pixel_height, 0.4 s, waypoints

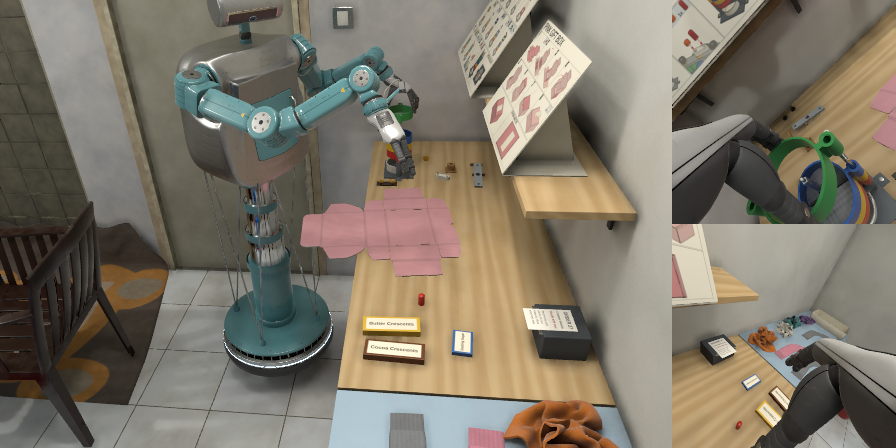R 142 582 1212, 30 95 3, 16 -2 -99, 96, tips 15 -17 120, 21 110 123, 4 111 122. L 216 728 1984, 0 100 1, -99 0 11, 96, tips 15 14 122, 21 -100 126, 4 -99 125. Base. Camera 988, -2 53 85, 100 5 0

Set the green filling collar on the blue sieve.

R403161406t500500500i500501498m500500500 L400111250500500500487t499485504i500508502m500507500 B500500500
